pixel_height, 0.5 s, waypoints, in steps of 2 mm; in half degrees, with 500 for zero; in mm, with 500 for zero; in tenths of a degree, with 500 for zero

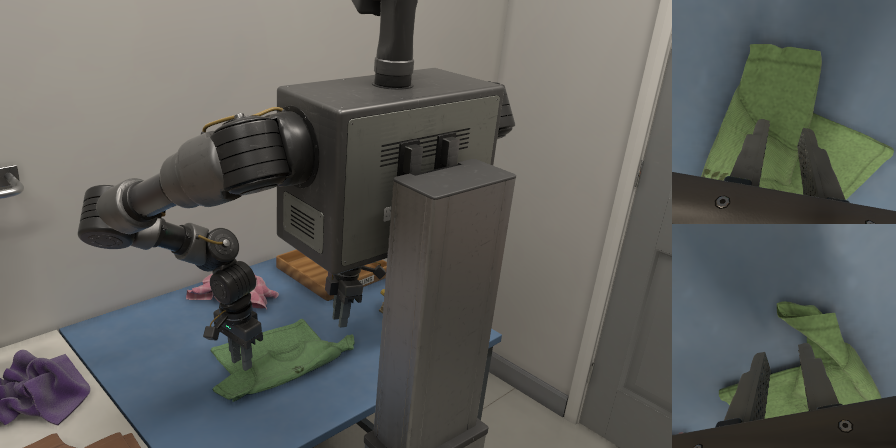R 44 892 1392, -8 100 -4, 39 0 -92, 28. L -177 895 1211, 6 100 7, -73 0 68, 28. Base. Camera 1755, 2 41 91, 100 -4 0

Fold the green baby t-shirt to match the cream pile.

R323321430498530495502 L249349429496495501504 B500500500
